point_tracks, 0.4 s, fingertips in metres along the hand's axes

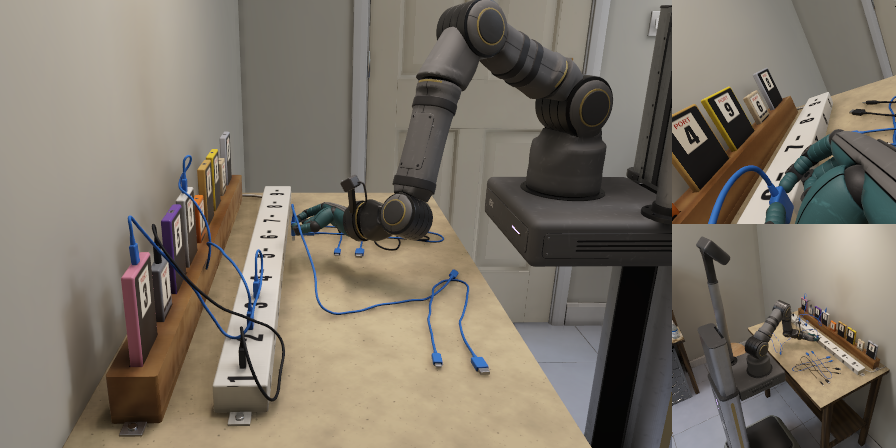R -77 5 1067, -95 31 8, -2 -30 95, 5, tips 14 26 90, 15 51 92, 5 38 53. Base. Camera 1243, 1 -95 -33
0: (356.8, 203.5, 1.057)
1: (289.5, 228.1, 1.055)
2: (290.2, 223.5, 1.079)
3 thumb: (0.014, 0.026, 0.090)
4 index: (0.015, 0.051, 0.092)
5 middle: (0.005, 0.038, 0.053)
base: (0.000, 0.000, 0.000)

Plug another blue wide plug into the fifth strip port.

0: (331.6, 208.6, 1.033)
1: (263.3, 233.7, 1.036)
2: (264.8, 230.3, 1.056)
3 thumb: (0.015, 0.037, 0.085)
4 index: (0.017, 0.040, 0.086)
5 middle: (0.005, 0.038, 0.052)
